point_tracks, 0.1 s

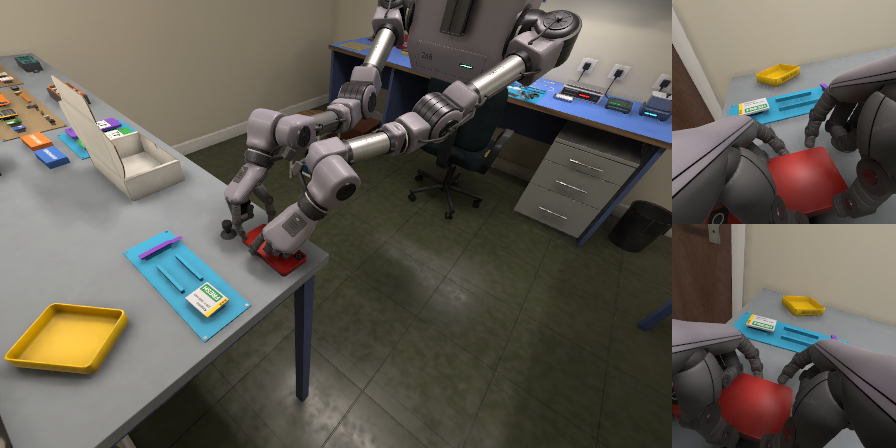R -181 6 707, 18 86 47, -75 43 -50, 39, tips 14 10 124, 24 83 126, 5 44 74, -11 40 66, -27 37 60. L -149 46 696, -41 44 80, 59 -54 60, 43, tips 14 -7 124, 24 -84 125, 5 -45 63, -12 -43 56, -28 -40 51. Base. Camera 521, 8 -74 -67
0: (238.6, 176.5, 0.650)
1: (266.7, 220.0, 0.722)
2: (244.2, 231.1, 0.692)
3: (0.014, 0.010, 0.124)
4: (0.024, 0.083, 0.126)
5: (0.005, 0.044, 0.074)
6: (-0.011, 0.040, 0.066)
7: (-0.027, 0.037, 0.060)
10: (283.3, 219.7, 0.600)
11: (278.5, 235.5, 0.715)
12: (258.5, 251.7, 0.678)
13: (0.014, -0.007, 0.124)
14: (0.024, -0.084, 0.125)
15: (0.005, -0.045, 0.063)
16: (-0.012, -0.043, 0.056)
17: (-0.028, -0.040, 0.051)
base: (0.000, 0.000, 0.000)

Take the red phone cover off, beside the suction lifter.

0: (238.3, 176.7, 0.650)
1: (266.5, 220.3, 0.721)
2: (244.0, 231.4, 0.691)
3: (0.015, 0.010, 0.124)
4: (0.024, 0.082, 0.125)
6: (-0.012, 0.040, 0.066)
7: (-0.027, 0.037, 0.059)
10: (284.1, 220.7, 0.603)
11: (277.0, 238.3, 0.713)
12: (261.8, 250.5, 0.685)
13: (0.018, -0.054, 0.112)
14: (0.020, -0.039, 0.111)
